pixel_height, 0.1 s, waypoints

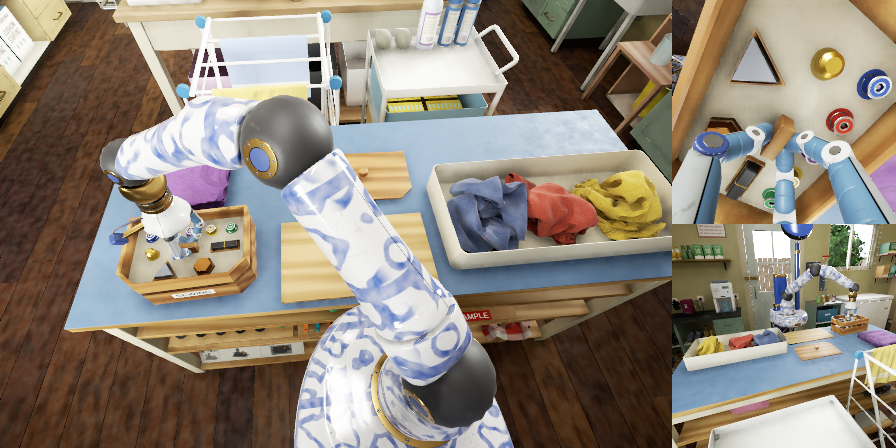R -329 639 358, -1 100 -2, -19 2 98, 7, tips 0 -19 146, 2 6 145, -8 6 143. Base. Camera 736, 0 84 54, 100 0 0

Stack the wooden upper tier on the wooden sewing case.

R187244089501500500511t500527484i477479477m523486481 B500500500
